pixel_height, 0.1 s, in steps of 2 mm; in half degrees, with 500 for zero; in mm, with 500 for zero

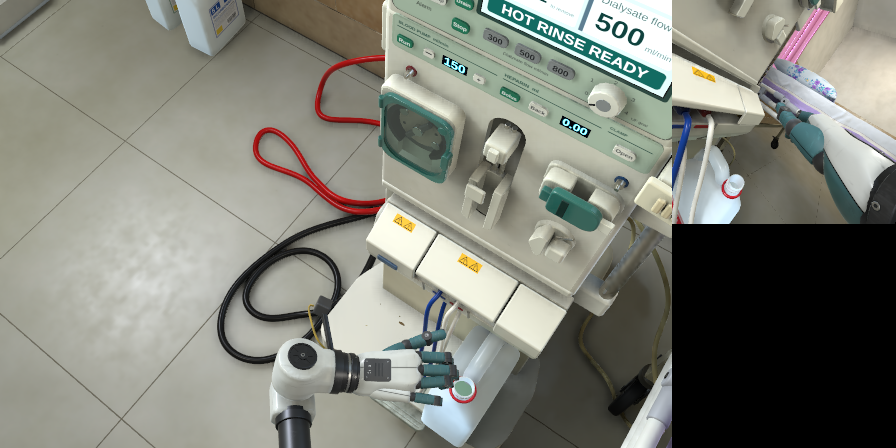R 100 1069 298, 61 79 3, 79 -61 -7, 0, tips 64 95 80, 23 81 105, 6 84 111, -7 78 106, -32 69 91. Camera 1662, -4 88 47, 100 5 0

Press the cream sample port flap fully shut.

done
